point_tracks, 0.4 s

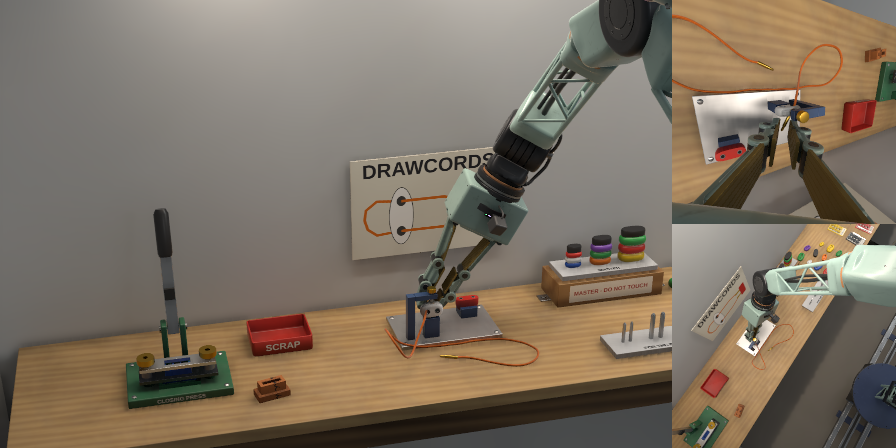R 174 136 1953, -44 82 35, -89 -39 -21, 16. Camera 1846, -3 -91 -41
0: (462.2, 243.5, 1.911)
1: (438.9, 300.8, 1.957)
2: (421.7, 293.4, 1.949)

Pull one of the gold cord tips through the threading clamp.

0: (460.1, 245.2, 1.912)
1: (433.5, 300.9, 1.956)
2: (423.9, 296.8, 1.952)
